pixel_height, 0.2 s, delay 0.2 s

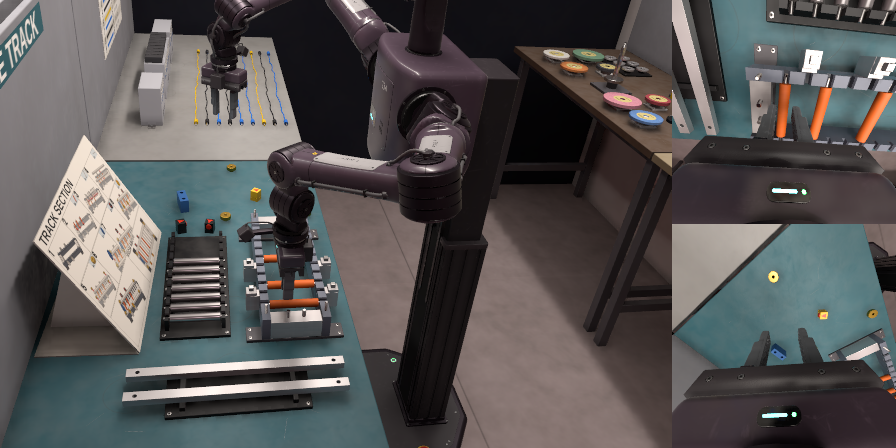R -243 678 1593, 0 100 0, 94 0 -35, 40. L -33 808 1016, 0 100 0, -17 0 99, 22. Base. Camera 898, 4 53 84, 100 -8 0

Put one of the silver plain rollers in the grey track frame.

R223111218 L239284104500500500500 B500500500
